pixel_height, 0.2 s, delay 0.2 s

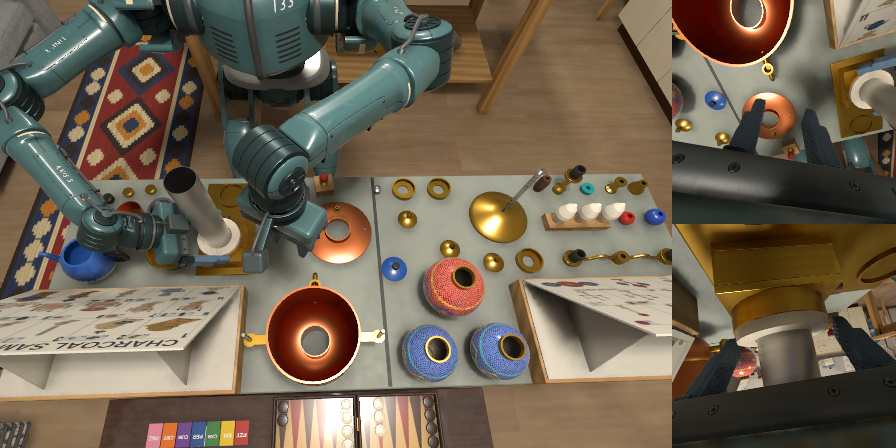R -229 684 301, 74 63 23, -29 -1 96, 99. L -59 514 217, 0 100 -1, -88 1 48, 40. Base. Camera 770, 2 90 44, 100 -2 0

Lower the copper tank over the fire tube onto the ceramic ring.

R212234093500500500500 L289241256 B500500500
